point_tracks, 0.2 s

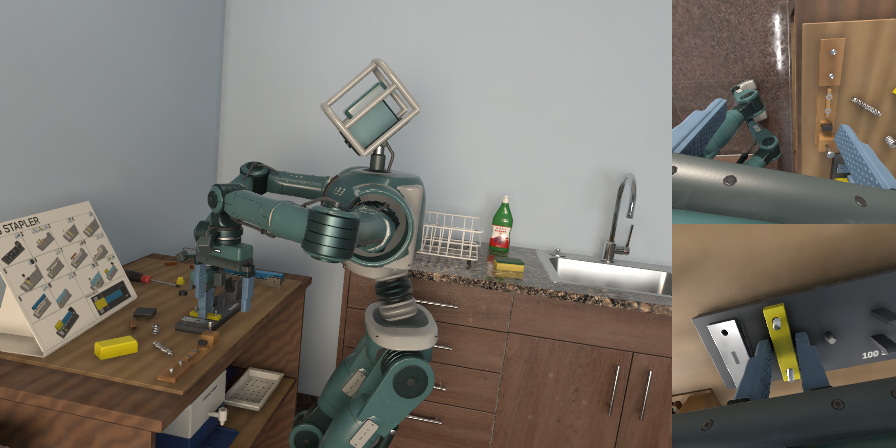R -338 227 1510, -9 98 20, 22 -17 96, 25. L -234 154 1201, -8 98 19, -87 -17 46, 110. Base. Camera 577, 9 -98 -19
0: (206.9, 266.2, 1.487)
1: (200.9, 313.5, 1.489)
2: (208.5, 308.0, 1.532)
10: (224.3, 241.1, 1.178)
11: (197.4, 290.7, 1.231)
12: (246.9, 304.9, 1.171)
base: (0.000, 0.000, 0.000)

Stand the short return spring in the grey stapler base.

0: (207.2, 263.0, 1.487)
1: (200.6, 310.8, 1.485)
2: (209.4, 304.6, 1.535)
10: (220.9, 240.7, 1.187)
11: (195.5, 290.3, 1.238)
12: (242.0, 303.6, 1.183)
